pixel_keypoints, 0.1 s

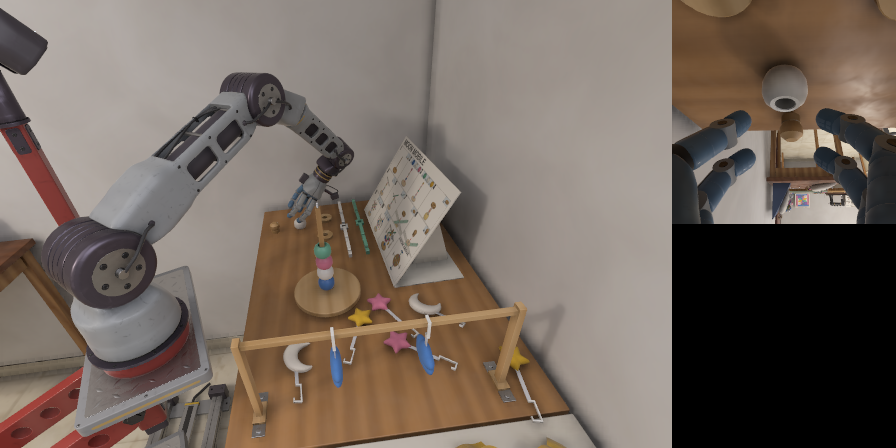R -138 -43 1153, -58 72 39, 9 53 -84, 52, tips 18 -34 147, 18 34 146, -18 34 147, -18 -34 147. Base. Camera 1382, -8 -84 -53

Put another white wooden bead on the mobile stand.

R478440499459472500459488500t500500500i500500500m500500500 B500500500
